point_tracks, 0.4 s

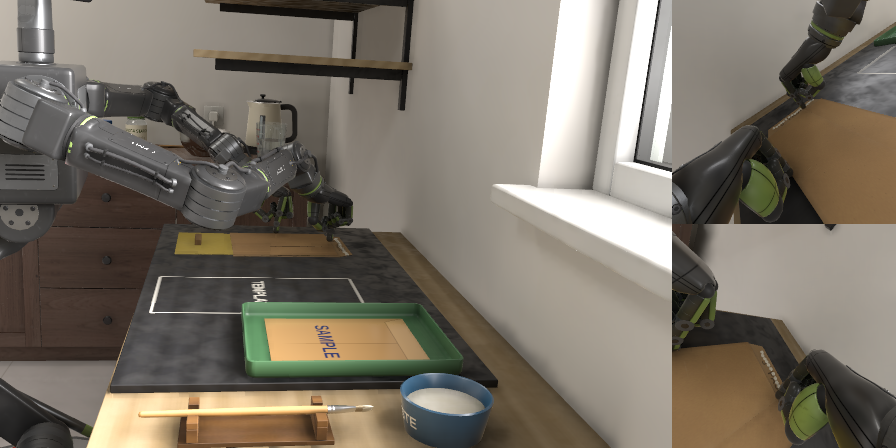R -14 27 1545, 7 94 33, 70 -28 65, 0, tips 21 45 80, 17 48 125, 6 44 74, -10 40 66, -22 39 60. L -137 10 1646, 11 99 -2, -99 11 11, 0, tips 21 -44 80, 18 -46 124, 6 -44 74, -10 -40 66, -22 -39 60. Base. Camera 413, 6 -97 -22
0: (324.5, 182.3, 1.506)
1: (325.3, 236.8, 1.539)
2: (331.9, 234.2, 1.552)
3: (0.021, 0.045, 0.080)
4: (0.017, 0.048, 0.125)
5: (0.006, 0.044, 0.074)
6: (-0.010, 0.040, 0.066)
7: (-0.022, 0.039, 0.060)
10: (270.3, 176.0, 1.649)
11: (271.5, 228.0, 1.648)
12: (279.9, 227.1, 1.645)
13: (0.021, -0.044, 0.080)
14: (0.018, -0.046, 0.124)
15: (0.006, -0.044, 0.074)
16: (-0.010, -0.040, 0.066)
17: (-0.022, -0.039, 0.060)
base: (0.000, 0.000, 0.000)

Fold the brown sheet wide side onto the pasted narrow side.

0: (324.3, 190.9, 1.509)
1: (325.1, 245.2, 1.541)
2: (331.7, 242.5, 1.554)
4: (0.017, 0.049, 0.125)
5: (0.006, 0.043, 0.074)
10: (269.9, 181.9, 1.653)
11: (270.1, 233.8, 1.653)
12: (278.5, 233.1, 1.651)
13: (0.022, -0.045, 0.080)
14: (0.016, -0.050, 0.125)
15: (0.006, -0.043, 0.075)
17: (-0.022, -0.038, 0.060)
